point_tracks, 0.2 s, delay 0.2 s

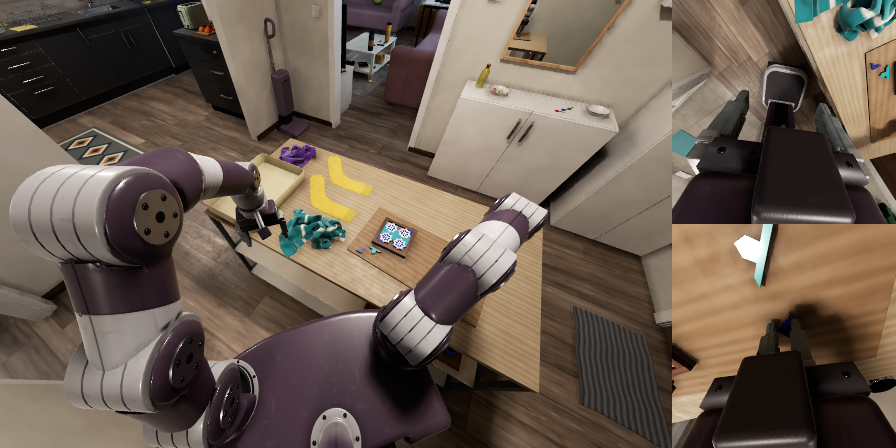R 459 207 894, -1 59 80, 73 56 -40, 20. L -198 36 648, 0 59 80, 96 -24 17, 94. Base. Camera 877, 0 -59 -81
0: (464.3, 261.3, 0.797)
1: (445.4, 271.7, 0.902)
2: (454.9, 278.3, 0.885)
10: (254.4, 208.7, 0.551)
11: (286.0, 230.7, 0.658)
12: (246.2, 240.4, 0.638)
base: (0.000, 0.000, 0.000)

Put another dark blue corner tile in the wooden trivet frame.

0: (454.0, 245.3, 0.797)
1: (437.2, 257.6, 0.902)
2: (445.0, 263.9, 0.886)
10: (254.2, 208.9, 0.551)
11: (285.9, 230.8, 0.657)
12: (246.1, 240.6, 0.638)
